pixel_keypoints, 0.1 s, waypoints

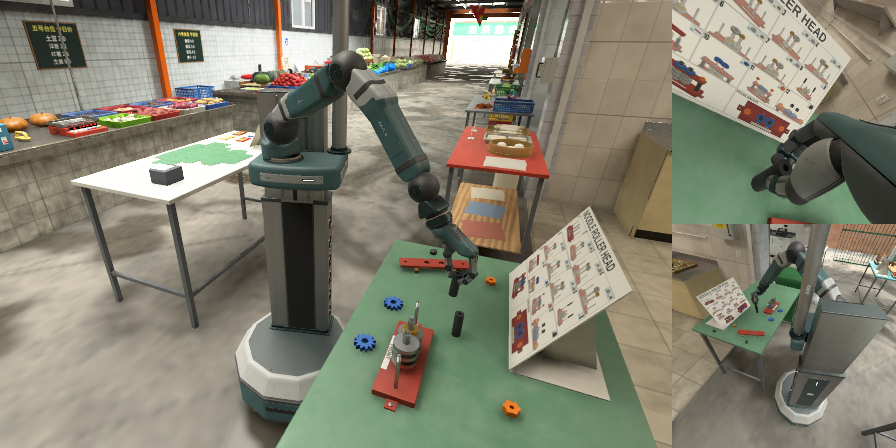R 301 129 915, -1 90 44, 71 31 -63, 14, tips 15 33 124, 23 60 125, 6 62 125. Base. Camera 652, 1 -90 -44

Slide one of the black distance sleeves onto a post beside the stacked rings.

R593507416583574419589580425t501511497i500495498m500494498
